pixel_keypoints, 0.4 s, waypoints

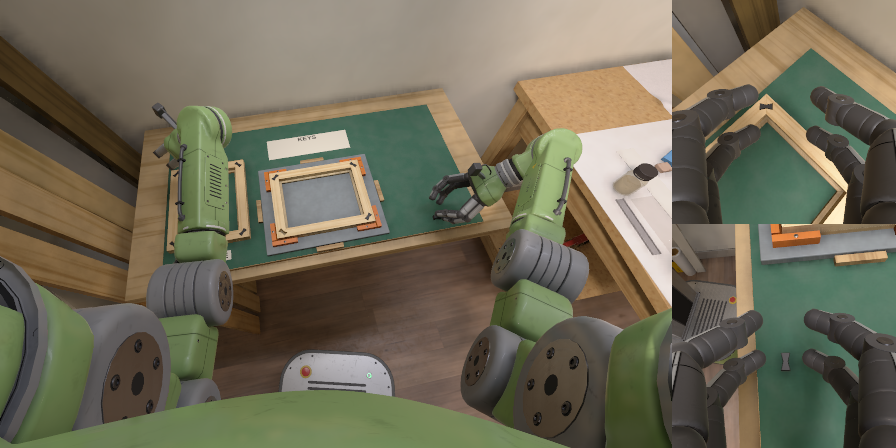R 263 -44 770, -70 41 59, -12 -88 47, 31, tips 18 -23 147, 18 23 146, -18 23 147, -18 -24 147. L -396 -189 771, -61 -5 79, 57 -72 39, 40, tips 18 28 147, 18 -28 147, -18 -28 147, -18 28 147. Base. Head 3 62. Camera 737, 0 -47 -88

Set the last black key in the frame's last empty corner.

R646443520603488522598466516t500503500i500497500m500496500r500504500 L353375500351377498334397502t500500500i500500500m500500500r500500500 B500500500
